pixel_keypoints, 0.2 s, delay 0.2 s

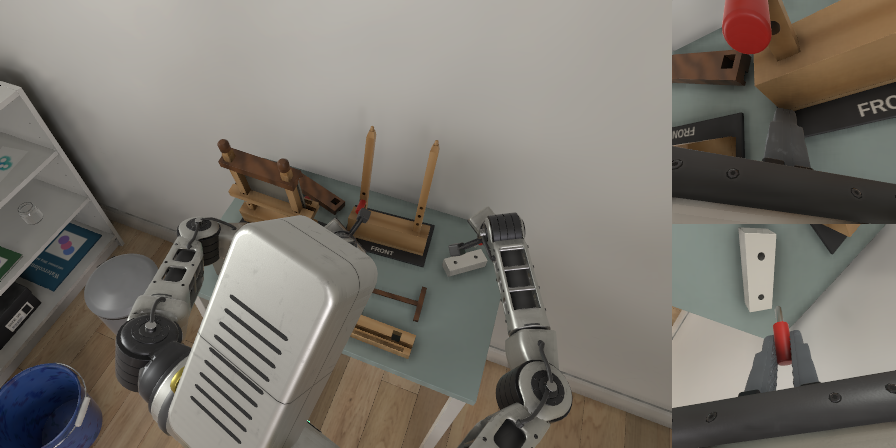R 339 31 1062, 16 9 98, -56 -81 17, 15. L 25 29 1198, 9 -13 99, 66 75 5, 0. Base. Camera 1006, -1 -59 -80

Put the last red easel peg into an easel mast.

R659513481649525485647512482 L506528506512521506506512506 B500500500
